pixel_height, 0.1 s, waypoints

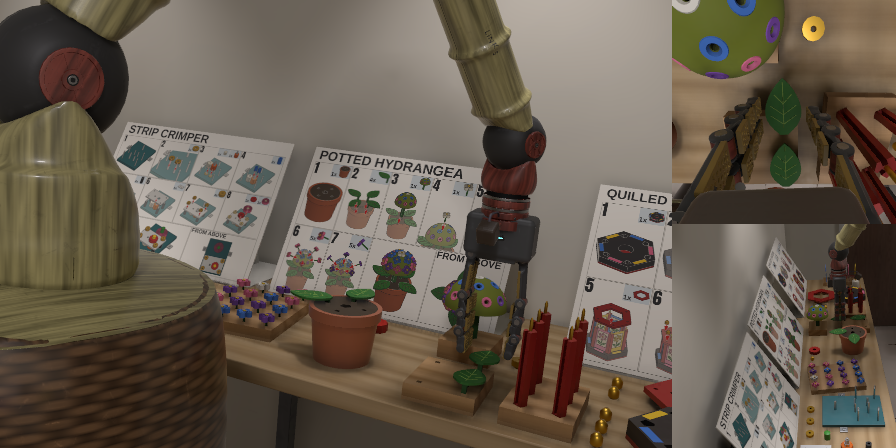R 242 349 1026, -1 100 0, 92 0 -40, 49. Base. Camera 412, 2 19 98, 100 -8 0

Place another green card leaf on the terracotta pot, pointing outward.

R485347050500499500500 B500500500
